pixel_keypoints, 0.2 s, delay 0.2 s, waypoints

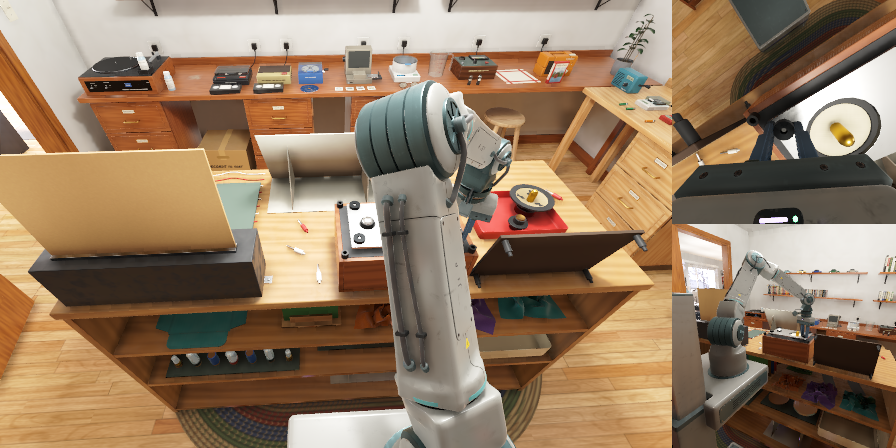R 293 20 784, 1 70 71, -92 -28 29, 28. Base. Head -3 45. Camera 735, 0 -71 -71

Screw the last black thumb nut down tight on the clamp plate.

R632455502632517499604505505 B500500500 E501500
